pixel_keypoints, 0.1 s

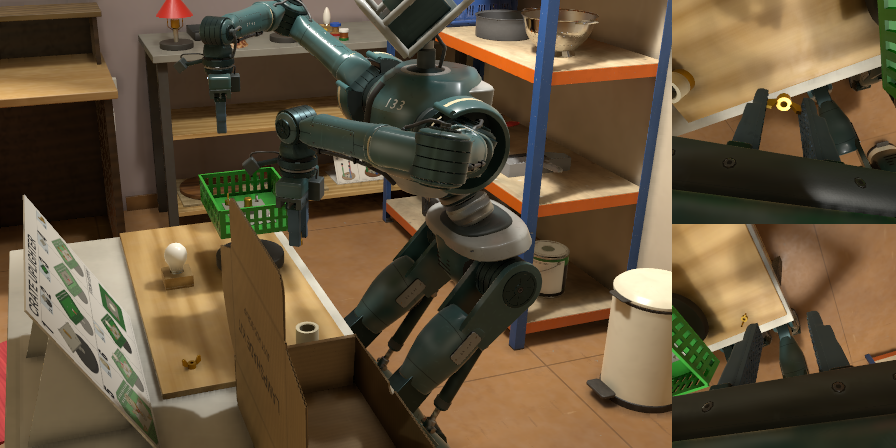R -258 -224 1920, -1 92 39, -15 -39 91, 44. L -69 20 1555, -1 92 40, 26 -38 88, 31. Base. Camera 1522, 0 -92 -39

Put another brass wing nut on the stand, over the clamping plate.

R383272500 L440377515443463512440475516 B500500500
